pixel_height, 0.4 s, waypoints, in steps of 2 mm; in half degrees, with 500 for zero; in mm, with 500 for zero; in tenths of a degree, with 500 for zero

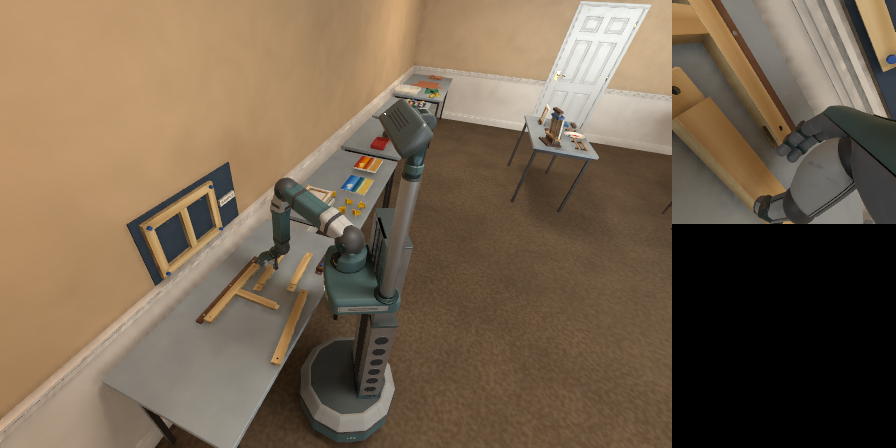R -316 1212 1191, 8 96 26, -95 0 31, 52, tips 15 15 124, 21 80 125, 4 84 125. Base. Camera 1268, 3 61 79, 100 -4 0

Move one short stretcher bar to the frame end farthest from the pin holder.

R268265026500500500503t500497500i500502500m500499500 B500500500
